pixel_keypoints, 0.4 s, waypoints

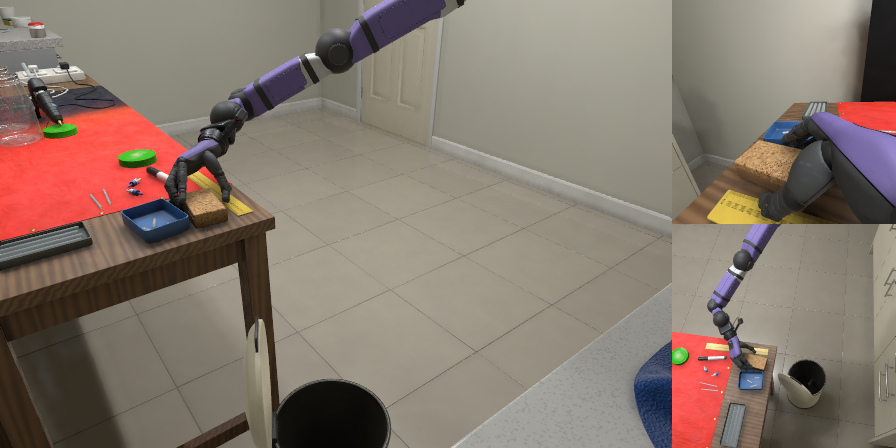R -261 -53 946, 32 90 -29, -78 8 -62, 75, tips 15 2 122, 21 93 122, 4 93 123, -12 94 120, -28 94 102. Camera 1187, 0 -88 -47

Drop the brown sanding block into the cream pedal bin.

R353381500384458493350460509t500512500i500486501m500486500r500487500l501490503
